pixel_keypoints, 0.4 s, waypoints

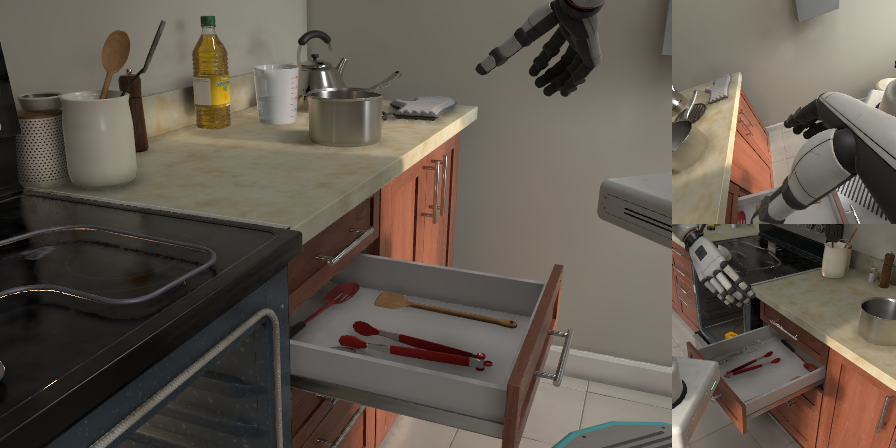R 311 -270 1238, -56 48 67, 74 -8 67, 136, tips 21 -15 175, 30 148 177, 6 149 178, -18 150 173, -40 147 146. Camera 1271, 0 -95 -32

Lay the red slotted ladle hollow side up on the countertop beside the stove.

R697225527637310489664312513
